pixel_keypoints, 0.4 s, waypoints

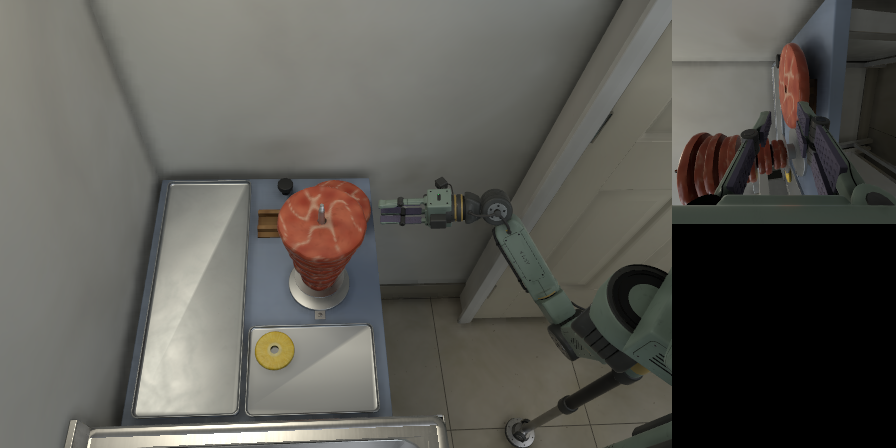R 121 -33 1239, -98 2 21, 18 56 81, 32. Base. Camera 1089, 4 -54 -84

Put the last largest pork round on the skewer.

R597481523546471523548490522 B500500500
